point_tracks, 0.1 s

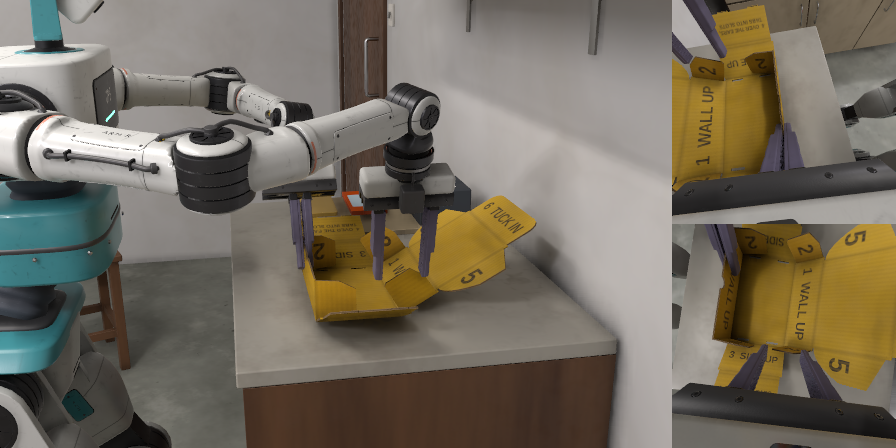R 99 67 1135, -1 85 52, 99 -6 12, 60. L -53 64 1284, 9 97 -20, -99 7 -13, 3. Base. Camera 1337, -2 -95 -31
0: (404.5, 198.5, 1.073)
1: (374.1, 268.9, 1.131)
2: (425.4, 265.1, 1.140)
10: (298.4, 193.0, 1.308)
11: (297.6, 260.9, 1.283)
12: (310.8, 260.0, 1.286)
base: (0.000, 0.000, 0.000)

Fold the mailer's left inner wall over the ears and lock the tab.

0: (394.0, 198.4, 1.071)
1: (364.0, 268.8, 1.129)
2: (415.4, 265.1, 1.139)
10: (298.6, 193.0, 1.309)
11: (298.3, 260.8, 1.283)
12: (309.9, 260.0, 1.286)
